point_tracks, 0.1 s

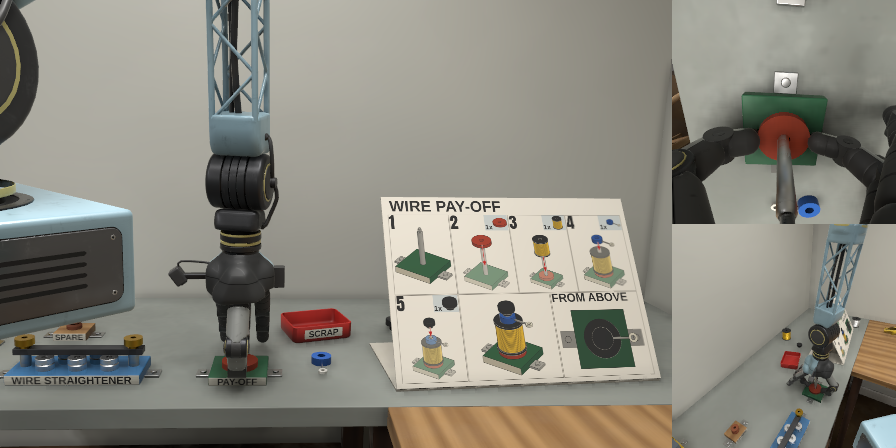R -145 210 945, -4 98 20, -8 -20 98, 47, tips 0 -36 158, 30 109 169, 0 34 161, -30 108 169. Base. Camera 389, 3 -99 -17
0: (239.6, 285.4, 0.921)
1: (237.6, 370.8, 0.912)
2: (240.7, 352.2, 0.978)
3: (0.000, -0.036, 0.158)
4: (0.030, 0.109, 0.169)
5: (0.000, 0.034, 0.161)
6: (-0.030, 0.108, 0.169)
base: (0.000, 0.000, 0.000)

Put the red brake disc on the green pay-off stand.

0: (239.5, 284.7, 0.920)
1: (237.4, 370.5, 0.910)
2: (240.7, 351.3, 0.979)
3: (0.000, -0.039, 0.159)
4: (0.030, 0.108, 0.170)
5: (0.000, 0.036, 0.163)
